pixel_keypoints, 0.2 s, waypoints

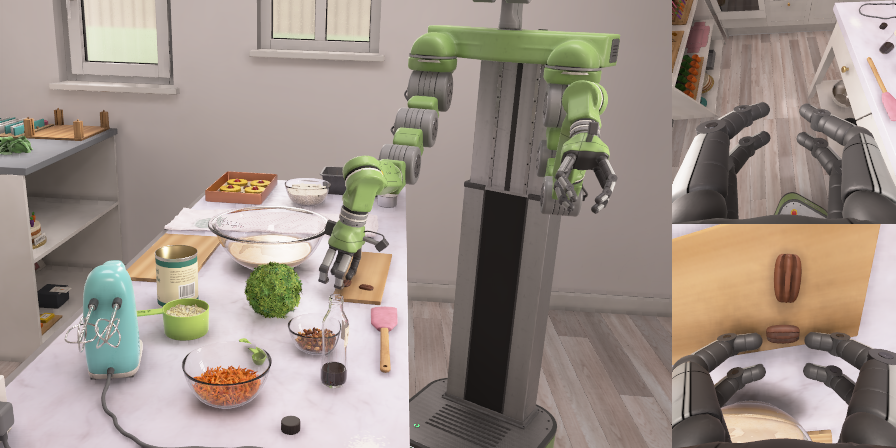R 1 130 1564, -23 90 36, -33 28 -90, 39, tips 19 -28 131, 18 28 130, -18 28 131, -18 -28 131. L 496 -45 1396, -16 88 -45, -98 -9 18, 31, tips 18 24 147, 18 -23 147, -18 -24 147, -18 23 147. Base. Camera 1519, 3 -95 -30

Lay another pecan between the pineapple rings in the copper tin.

R512514501503580499495592503t500505500i500495501m500495500r500506500 L746390500734463499757466500t500500500i500500500m500499500r500500500 B500500500
